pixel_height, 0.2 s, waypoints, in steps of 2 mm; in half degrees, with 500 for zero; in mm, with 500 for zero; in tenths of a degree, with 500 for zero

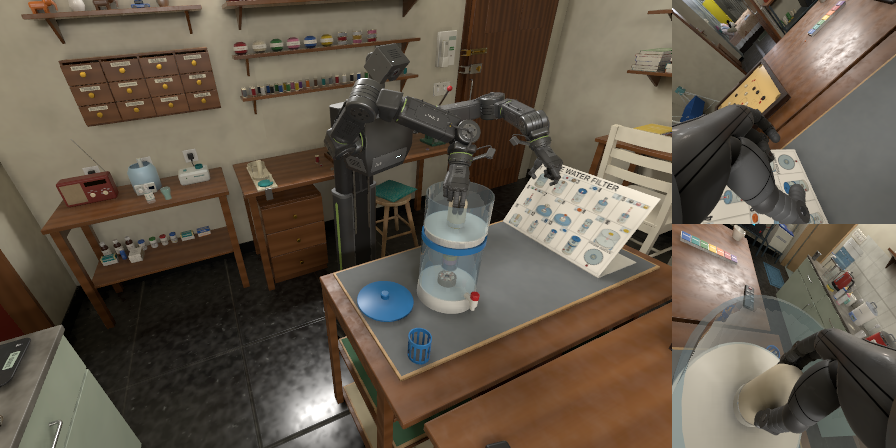R 316 469 833, 0 100 0, -36 0 -93, 44, tips 15 6 104, 19 62 105, 4 63 105, -8 36 47, -18 35 43. L 662 506 1035, -1 100 0, -39 0 92, 34, tips 13 -7 93, 13 -71 93, 5 -37 62, -8 -34 56, -18 -33 50. Base. Camera 1570, -3 52 86, 100 7 0

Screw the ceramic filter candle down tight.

R457206551500500500485t501512500i500493499m500493499r500500500l500500500 L541181532500500500501t500500500i500500500m500500499r500500499l500500500 B500500500
